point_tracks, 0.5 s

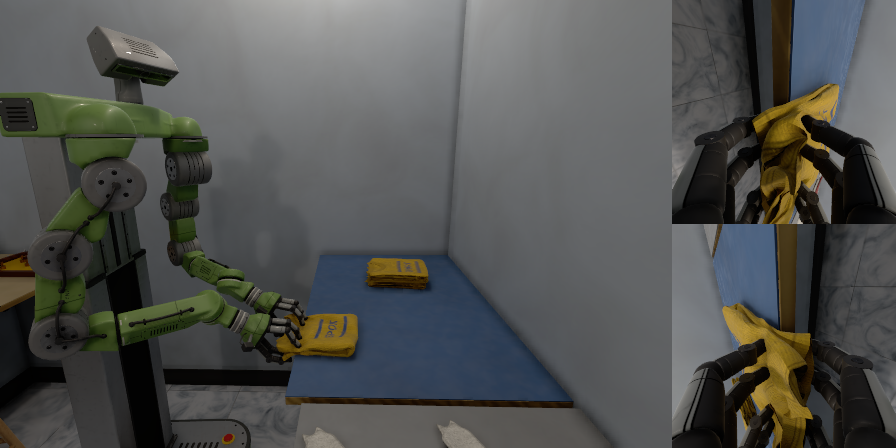R -122 345 950, 85 49 20, -52 82 22, 34, tips 19 -24 146, 18 26 147, -18 26 146, -18 -25 147. L -118 318 1059, 84 54 -1, 53 -82 -23, 34, tips 19 25 146, 18 -26 146, -18 -26 147, -18 25 146. Base. Camera 563, -1 -97 -24
0: (253.0, 327.7, 0.927)
1: (296.3, 338.8, 0.944)
2: (286.7, 353.3, 0.956)
3: (0.019, -0.024, 0.146)
4: (0.018, 0.026, 0.147)
5: (-0.018, 0.026, 0.146)
6: (-0.018, -0.025, 0.147)
10: (265.0, 304.0, 1.060)
11: (301.6, 318.4, 1.053)
12: (292.9, 331.5, 1.066)
13: (0.019, 0.025, 0.146)
14: (0.018, -0.026, 0.146)
15: (-0.018, -0.026, 0.147)
16: (-0.018, 0.025, 0.146)
base: (0.000, 0.000, 0.000)

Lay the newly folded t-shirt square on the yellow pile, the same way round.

0: (255.1, 322.7, 0.922)
1: (298.1, 335.1, 0.941)
2: (287.7, 349.4, 0.953)
4: (0.018, 0.025, 0.147)
5: (-0.018, 0.026, 0.147)
6: (-0.018, -0.026, 0.147)
10: (266.9, 299.6, 1.057)
11: (303.2, 315.2, 1.050)
12: (293.9, 328.1, 1.062)
16: (-0.018, 0.026, 0.146)
